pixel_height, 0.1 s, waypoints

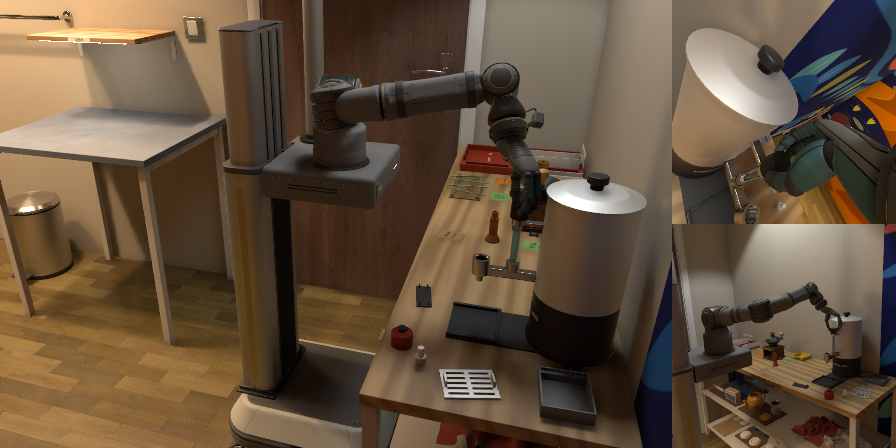R 319 400 939, 0 100 0, 17 0 -99, 22, tips 13 23 104, 20 57 105, 5 58 105. Base. Camera 661, 0 42 91, 100 1 0

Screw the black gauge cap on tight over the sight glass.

R520205259501594500486t502521492i498489497m500489496 B500500500
